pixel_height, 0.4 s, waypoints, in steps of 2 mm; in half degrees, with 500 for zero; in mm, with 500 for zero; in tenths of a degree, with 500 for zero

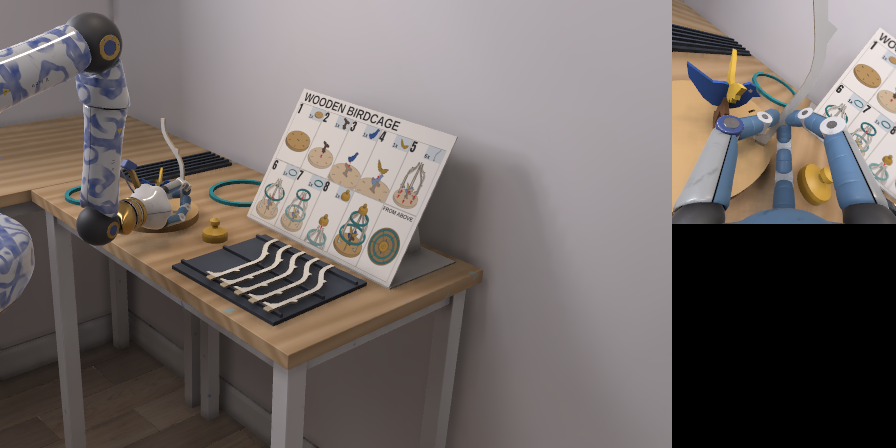R -279 611 1574, 45 9 89, 89 -3 -45, 6, tips 0 -14 146, 9 5 144, -8 4 146. Base. Camera 1478, 2 38 92, 100 -6 0

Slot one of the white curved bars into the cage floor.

R182199429500501498522t500532476i479480481m526474472 B500500500
